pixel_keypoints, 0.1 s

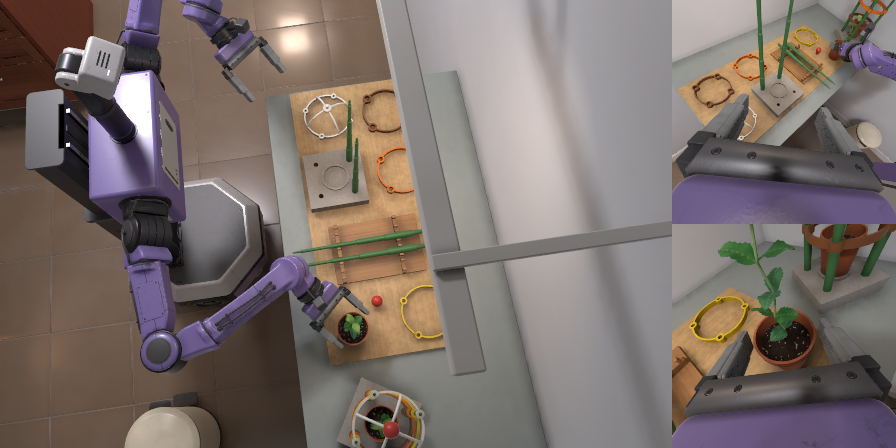R 36 253 1382, 70 66 27, -62 75 -23, 94. L -168 -336 1333, 62 68 39, -66 72 -21, 94. Base. Camera 1477, -2 -30 -95

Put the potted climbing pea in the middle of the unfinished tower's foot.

R483611503533627503502686502 L394227500 B500500500
